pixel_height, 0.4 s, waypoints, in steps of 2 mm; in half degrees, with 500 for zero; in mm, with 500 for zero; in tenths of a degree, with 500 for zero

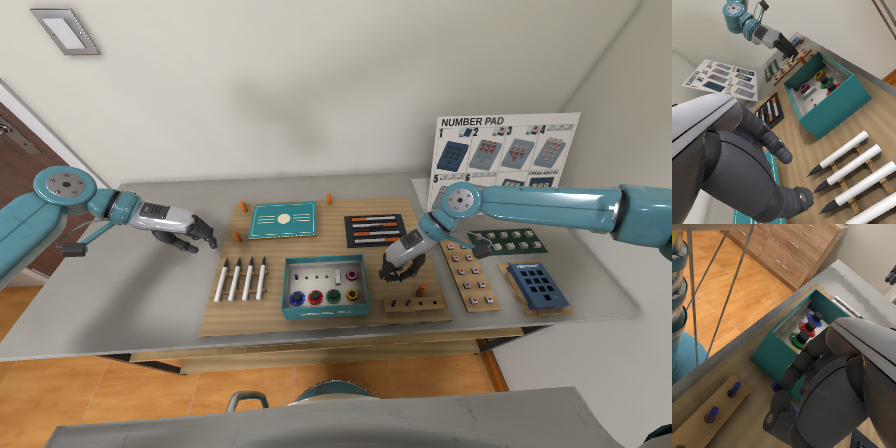R 144 504 239, 3 98 -17, -98 0 -19, 0, tips 18 38 106, 19 56 107, 7 44 68. L -298 439 286, 20 98 3, -97 20 -13, 17, tips 15 -25 125, 15 -70 125, 6 -43 74. Base. Camera 1392, 0 78 62, 100 0 0

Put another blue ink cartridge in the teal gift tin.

R403278447481529499500t500501499i500498499m500500500 L201245476500500500501t500500499i500500500m500500500
